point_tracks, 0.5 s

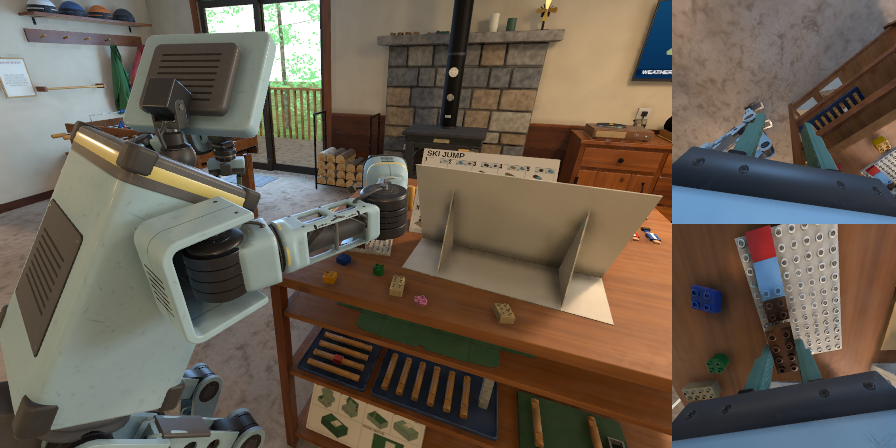R 127 26 1057, 0 90 43, 23 -41 88, 31. L -353 -100 1131, 0 90 43, 98 -9 19, 50. Base. Camera 540, 0 -90 -43
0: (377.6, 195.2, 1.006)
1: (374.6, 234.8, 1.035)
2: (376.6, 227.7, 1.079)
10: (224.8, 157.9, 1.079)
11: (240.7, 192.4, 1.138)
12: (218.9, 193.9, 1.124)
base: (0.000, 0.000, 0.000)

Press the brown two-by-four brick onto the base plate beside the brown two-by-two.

0: (378.1, 198.6, 1.010)
1: (375.9, 235.7, 1.053)
2: (376.7, 232.8, 1.071)
10: (224.8, 157.9, 1.079)
11: (240.7, 192.3, 1.137)
12: (218.9, 193.9, 1.124)
